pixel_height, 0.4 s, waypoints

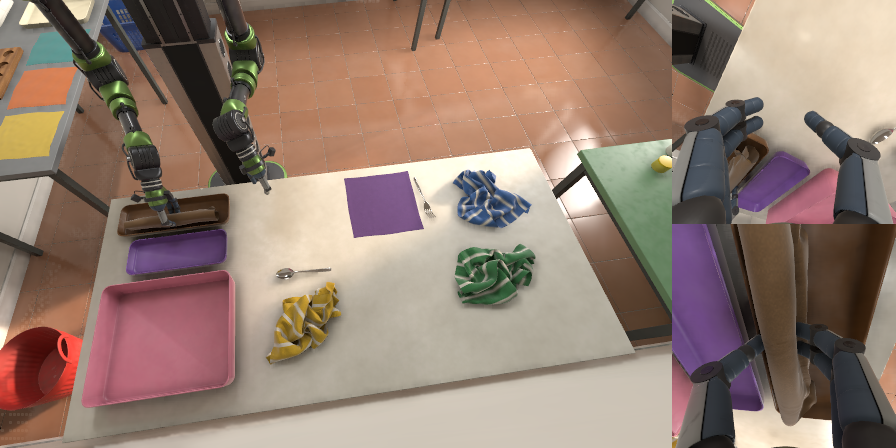R -598 1005 526, 2 99 -14, -13 14 98, 28, tips 0 -28 145, 12 18 148, -12 18 147. L -269 915 602, 0 100 0, 62 0 -78, 45, tips 0 32 146, 12 -31 147, -12 -31 147. Base. Camera 1057, -1 90 44, 100 1 0

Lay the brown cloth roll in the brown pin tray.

R174217043500500500485t500524492i500481493m500482493 L260184141500500500501t500499500i500500500m500500500 B500500500
